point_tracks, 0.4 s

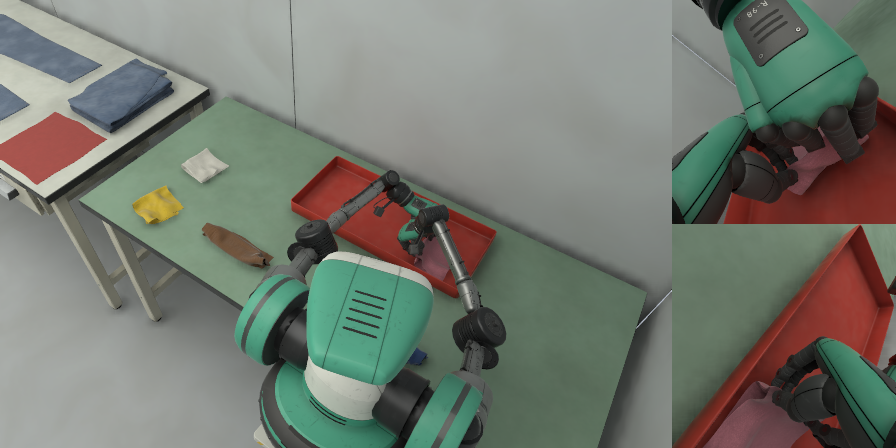R 246 85 1546, 39 59 70, -78 -19 59, 0, tips 15 40 124, 23 53 125, 6 52 125, -10 43 56, -22 42 51. L 295 35 1591, 34 69 64, -78 -18 61, 0, tips 16 -35 124, 24 -50 125, 6 -47 125, -10 -43 56, -22 -42 51. Base. Camera 1274, 3 -65 -76
0: (404.5, 227.6, 1.462)
1: (418.9, 251.6, 1.540)
2: (413.1, 250.1, 1.552)
3: (0.015, 0.040, 0.124)
4: (0.023, 0.053, 0.125)
5: (0.006, 0.052, 0.125)
6: (-0.010, 0.043, 0.056)
7: (-0.022, 0.042, 0.051)
10: (420.3, 206.9, 1.514)
11: (426.4, 233.5, 1.597)
12: (432.1, 234.7, 1.585)
13: (0.016, -0.035, 0.124)
14: (0.024, -0.050, 0.125)
15: (0.006, -0.047, 0.125)
16: (-0.010, -0.043, 0.056)
17: (-0.022, -0.042, 0.051)
base: (0.000, 0.000, 0.000)

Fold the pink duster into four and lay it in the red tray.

0: (397.5, 228.8, 1.483)
1: (413.0, 252.5, 1.560)
2: (407.3, 251.2, 1.572)
3: (0.021, 0.077, 0.103)
4: (0.020, 0.035, 0.116)
5: (0.005, 0.034, 0.114)
7: (-0.021, 0.042, 0.051)
10: (413.7, 208.3, 1.536)
11: (420.9, 234.7, 1.617)
12: (426.4, 235.8, 1.605)
13: (0.020, -0.074, 0.104)
14: (0.019, -0.034, 0.116)
15: (0.004, -0.029, 0.113)
17: (-0.021, -0.042, 0.051)
